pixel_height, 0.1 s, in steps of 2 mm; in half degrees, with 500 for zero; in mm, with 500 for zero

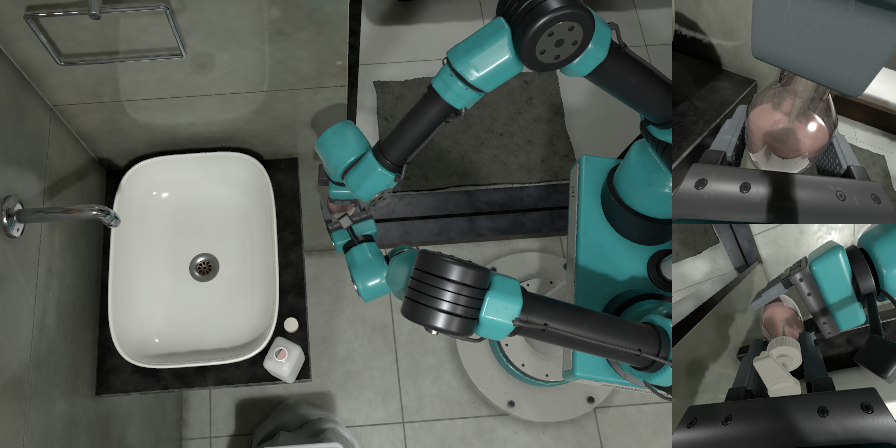R 7 1196 488, -1 100 0, -4 0 -100, 33. L 3 1285 497, -34 14 93, 94 -2 34, 66. Camera 2077, -1 94 33, 100 1 0

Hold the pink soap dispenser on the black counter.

R342190438501515499496 L340201398501500502495
